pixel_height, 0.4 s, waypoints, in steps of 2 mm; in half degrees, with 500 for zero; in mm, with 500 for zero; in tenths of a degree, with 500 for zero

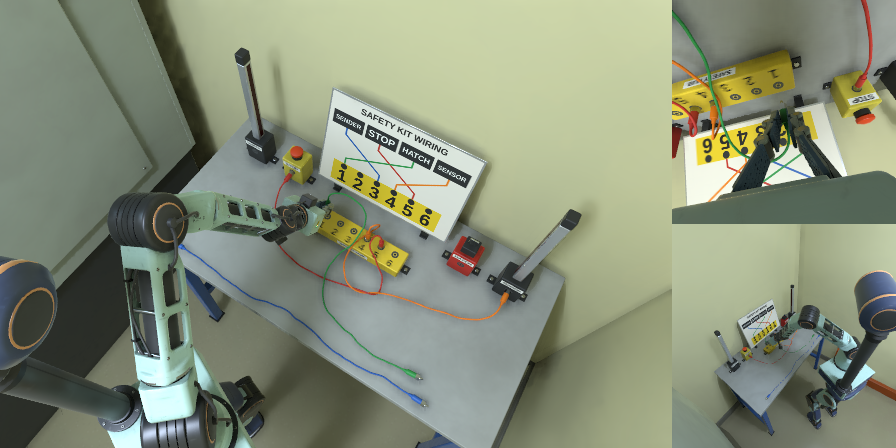R -20 1152 655, 36 73 58, -85 0 53, 13. Base. Camera 2088, 1 89 46, 100 -1 0

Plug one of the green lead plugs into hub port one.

R323208462500501502487 B500500500
